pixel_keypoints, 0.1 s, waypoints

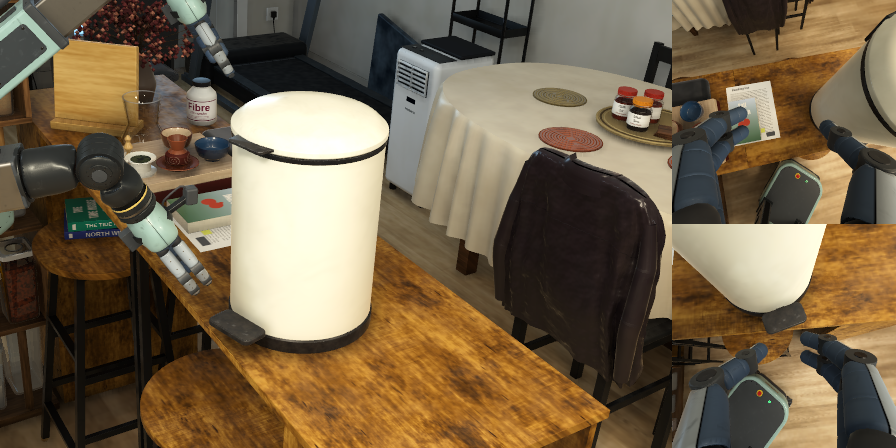R -221 76 1368, 40 66 64, 50 43 -75, 36, tips 0 -27 145, 12 26 147, -12 26 147. L -201 -289 1581, 43 72 55, 30 45 -84, 80, tips 0 49 145, 12 -48 147, -12 -48 146. Camera 864, 6 -89 -46

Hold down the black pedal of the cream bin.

done
